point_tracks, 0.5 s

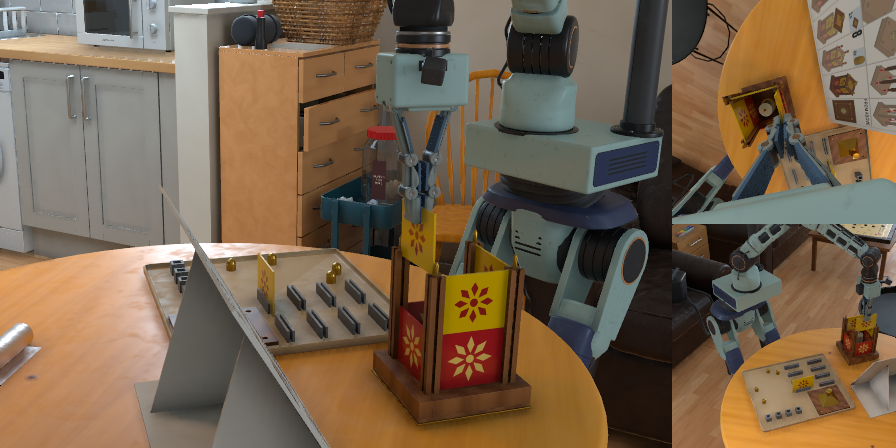R 100 -21 1068, 0 97 22, -95 7 -31, 2. Base. Camera 535, 2 -96 -29
0: (420.3, 105.7, 1.041)
1: (426.0, 204.9, 1.071)
2: (409.3, 206.0, 1.064)
base: (0.000, 0.000, 0.000)

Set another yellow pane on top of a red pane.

0: (421.7, 113.1, 1.038)
1: (425.6, 211.9, 1.071)
2: (410.4, 212.9, 1.065)
